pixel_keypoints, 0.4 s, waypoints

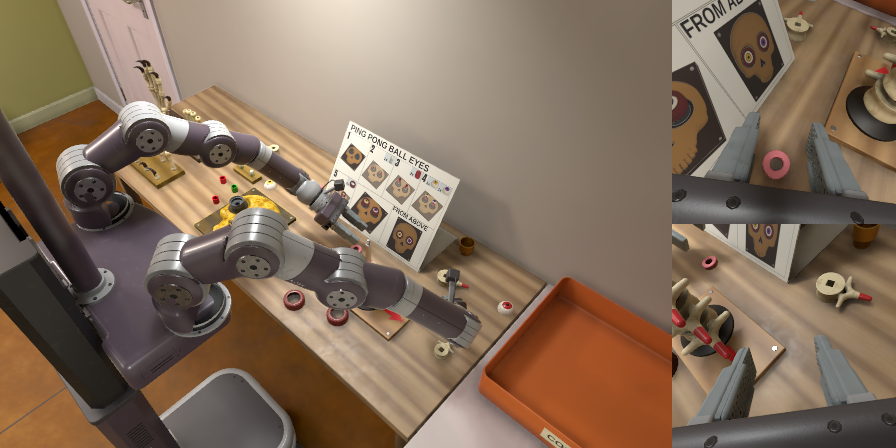R 227 188 1191, -7 -6 100, 100 -6 6, 57. L 61 25 1397, 76 63 15, -43 66 -62, 45. Base. Camera 1093, -5 -70 -71

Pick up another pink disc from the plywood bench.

R610643501579624500610619500 L488471500516523500525500500 B500500500
